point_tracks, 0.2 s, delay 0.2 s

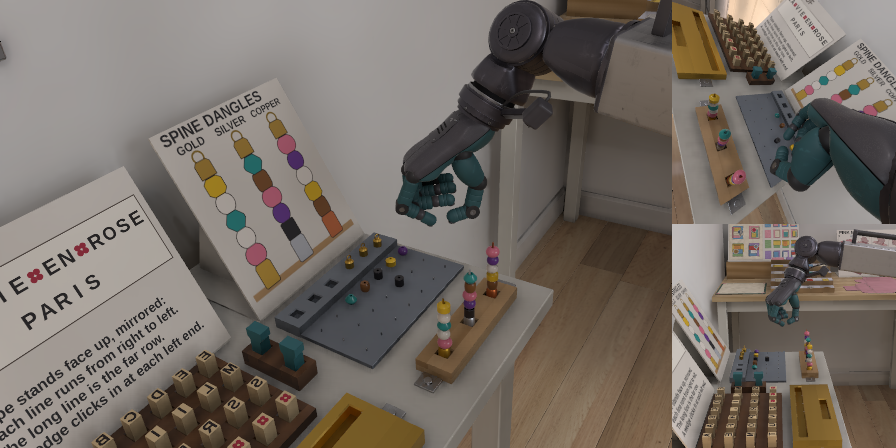R 127 2 748, 16 88 45, -99 14 8, 0, tips 18 34 103, 19 61 104, 6 36 87, -9 32 78, -18 32 70. Base. Camera 1300, -11 -85 -51
0: (432.2, 130.3, 0.693)
1: (449.6, 223.7, 0.747)
2: (432.8, 226.0, 0.749)
3: (0.018, 0.034, 0.103)
4: (0.019, 0.061, 0.104)
5: (0.006, 0.036, 0.087)
6: (-0.009, 0.032, 0.078)
7: (-0.018, 0.032, 0.070)
base: (0.000, 0.000, 0.000)

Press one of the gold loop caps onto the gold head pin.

0: (394.7, 143.0, 0.726)
1: (411.3, 233.6, 0.776)
2: (395.6, 233.2, 0.783)
3: (0.018, 0.034, 0.104)
6: (-0.008, 0.031, 0.078)
7: (-0.018, 0.033, 0.071)
